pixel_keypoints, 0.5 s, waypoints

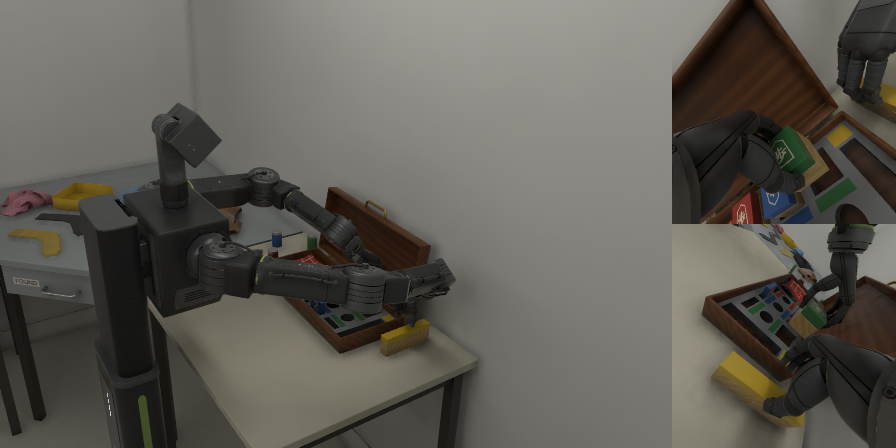R 187 255 1720, -2 91 42, -55 -37 75, 47, tips 12 10 105, 17 69 105, 3 69 105, -11 69 102, -23 72 92. L 97 168 1827, -2 90 43, -86 20 -48, 49, tips 13 -10 104, 18 -71 105, 3 -72 105, -11 -72 102, -23 -67 92. Base. Camera 1048, 2 -91 -42

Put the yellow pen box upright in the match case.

R570586503574651505561636501t500501500i500499500m500498500r500500500 L535545507525603509540596505t500482497i500511499m499505499r500502500l500500500 B500499500
